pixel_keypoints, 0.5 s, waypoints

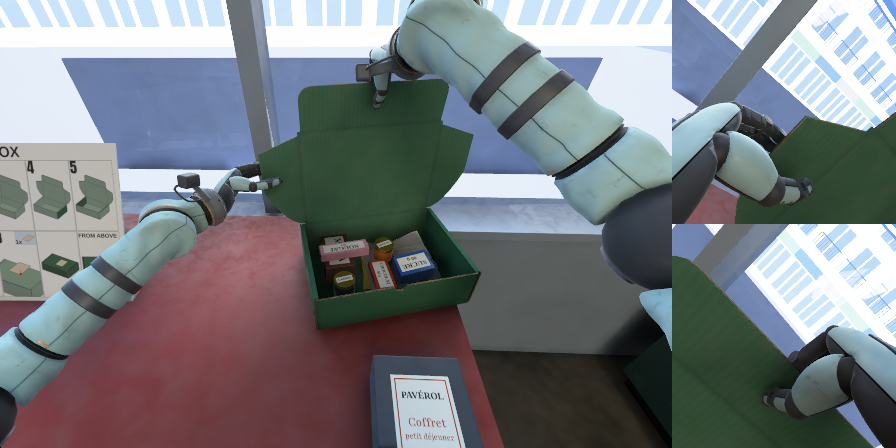R 67 -215 512, -7 45 89, -18 -88 43, 0, tips 13 30 104, 19 40 105, 4 41 103. L -115 -92 558, 96 -19 22, 29 59 -76, 32, tips 13 -17 104, 17 -62 105, 3 -62 105. Base. Head 2 24. Camera 1281, -1 -79 -62

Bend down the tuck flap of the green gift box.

R561223466540321492538307485t503527487i497486493m500495497 L371441500i500500500m500501500 B500500500 E501500
